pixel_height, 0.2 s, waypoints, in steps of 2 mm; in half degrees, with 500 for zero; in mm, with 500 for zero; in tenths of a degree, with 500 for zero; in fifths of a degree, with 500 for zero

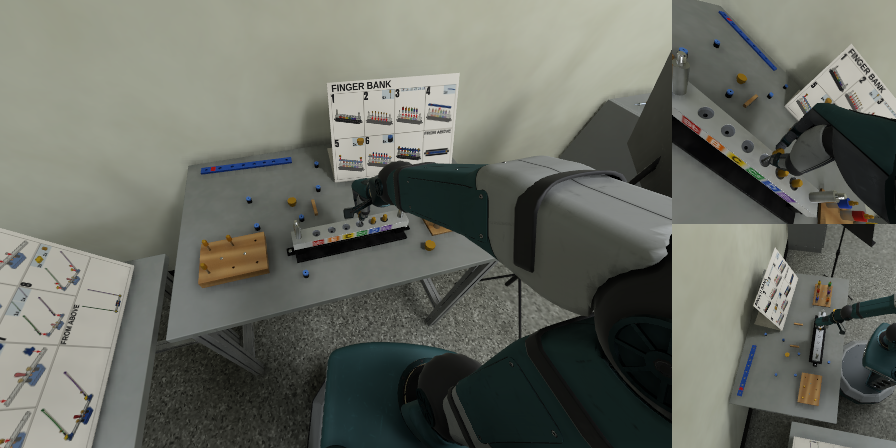R 63 516 428, 0 100 0, -25 0 97, 0, tips 15 36 124, 16 57 126, 7 45 62. Base. Head 5 53. Camera 1424, 0 79 61, 100 0 0

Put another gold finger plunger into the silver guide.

R359214451500500500499t501513496i502487496m500499501
